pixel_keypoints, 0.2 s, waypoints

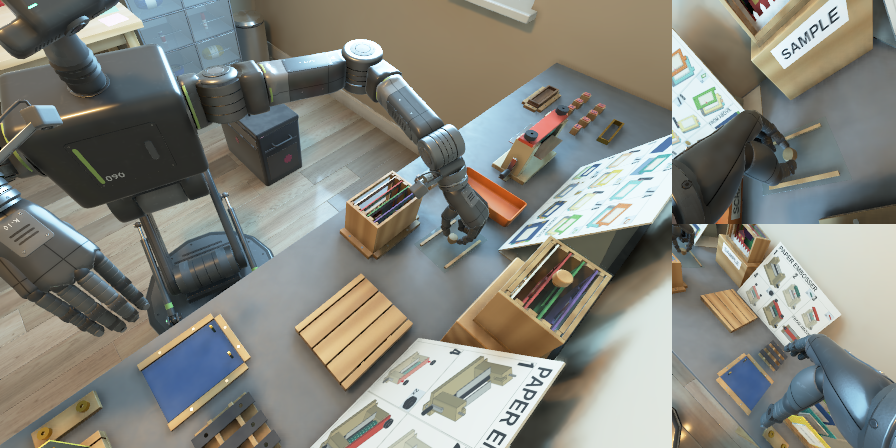R -297 78 440, -1 59 80, 85 43 -30, 96, tips 15 -12 123, 21 106 124, 4 106 125, -13 107 122, -28 104 102. L 274 29 784, -1 59 81, -76 -53 38, 9, tips 15 -28 124, 16 -61 125, 6 -44 74, -10 -40 66, -22 -39 59. Base. Camera 675, 1 -60 -80

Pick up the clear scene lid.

R209508500 L640452463618502466626509470t500489498i501508498m500500497r500500497l501500498 B500500500
